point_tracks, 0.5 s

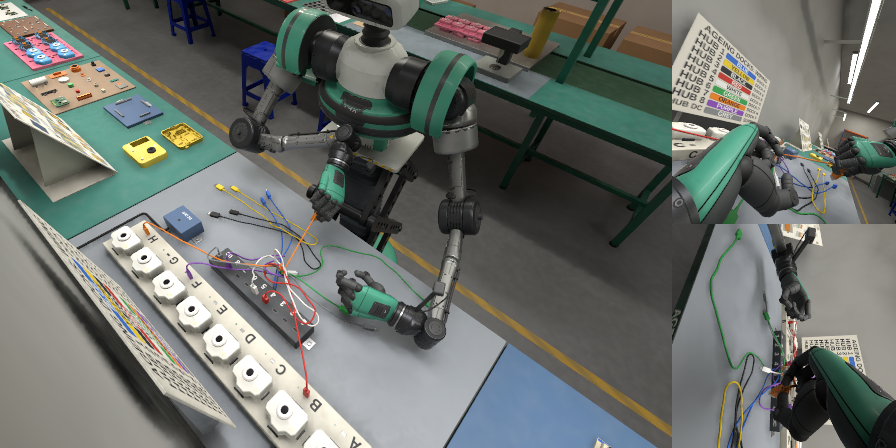R -55 -19 946, -64 67 37, 24 64 -73, 0, tips 17 34 107, 19 53 110, 6 45 62, -10 42 56, -22 42 51. L 28 108 832, -49 -52 70, 77 11 63, 15, tips 17 -26 106, 17 -68 108, 6 -43 74, -10 -40 66, -21 -39 59. Base. Camera 796, 6 -67 -74
0: (343.7, 183.0, 0.902)
1: (313.2, 213.4, 0.954)
2: (314.8, 218.1, 0.939)
3: (0.017, 0.034, 0.107)
4: (0.019, 0.053, 0.110)
5: (0.006, 0.045, 0.062)
6: (-0.010, 0.042, 0.056)
7: (-0.022, 0.042, 0.051)
10: (376.9, 305.1, 0.748)
11: (352.6, 270.2, 0.843)
12: (341.3, 269.7, 0.821)
13: (0.017, -0.026, 0.106)
14: (0.017, -0.068, 0.108)
15: (0.006, -0.043, 0.074)
16: (-0.010, -0.040, 0.066)
17: (-0.021, -0.039, 0.059)
base: (0.000, 0.000, 0.000)

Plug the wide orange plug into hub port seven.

0: (343.0, 182.2, 0.904)
1: (312.6, 212.4, 0.956)
2: (314.1, 217.2, 0.941)
3: (0.020, 0.056, 0.092)
4: (0.024, 0.031, 0.091)
6: (-0.011, 0.042, 0.057)
7: (-0.021, 0.041, 0.051)
10: (377.0, 305.1, 0.748)
11: (352.7, 270.2, 0.843)
12: (341.3, 269.7, 0.821)
15: (0.006, -0.043, 0.075)
16: (-0.010, -0.041, 0.065)
